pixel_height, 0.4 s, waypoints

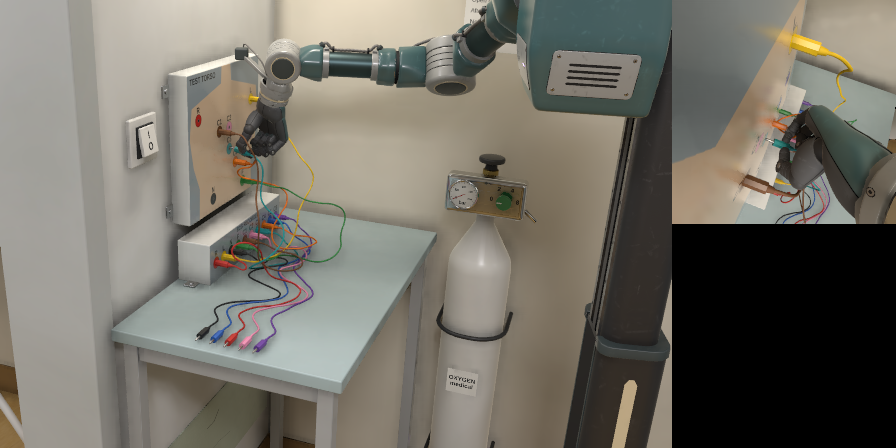R -175 444 1526, -53 78 -32, 30 53 80, 0, tips 15 36 105, 19 56 108, 7 45 62, -10 43 56, -22 42 51. Base. Camera 656, 2 36 93, 100 -4 0

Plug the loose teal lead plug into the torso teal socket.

R242155214500500500501t503513493i503486492m500499501r500500500l500500500 B500500501
